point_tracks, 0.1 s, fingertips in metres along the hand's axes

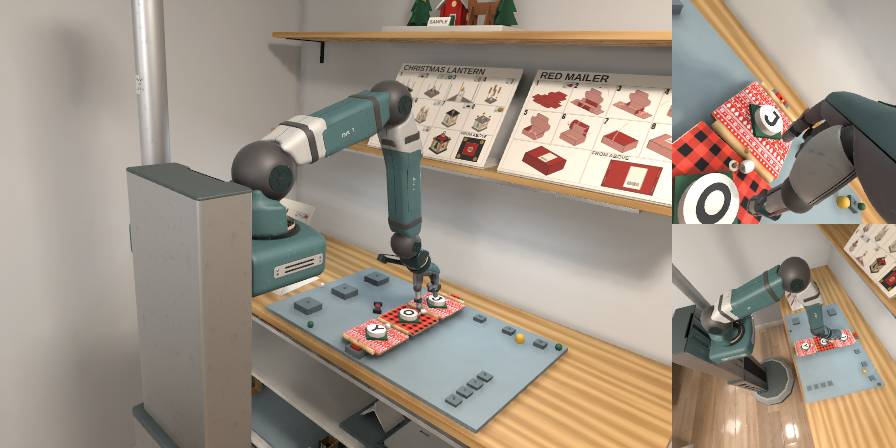R 256 209 1402, 9 95 31, 67 -29 69, 47, tips 15 4 125, 15 88 126, 7 44 74. Base. Camera 1582, 5 -95 -30
0: (425.4, 258.0, 1.365)
1: (420.0, 302.5, 1.379)
2: (433.0, 293.1, 1.425)
3 thumb: (0.015, 0.004, 0.125)
4 index: (0.015, 0.088, 0.126)
5 middle: (0.007, 0.044, 0.074)
base: (0.000, 0.000, 0.000)

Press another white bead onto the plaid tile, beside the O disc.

0: (425.3, 258.1, 1.365)
1: (421.5, 301.5, 1.384)
2: (431.7, 293.9, 1.421)
3 thumb: (0.015, 0.014, 0.125)
4 index: (0.015, 0.077, 0.126)
5 middle: (0.006, 0.044, 0.074)
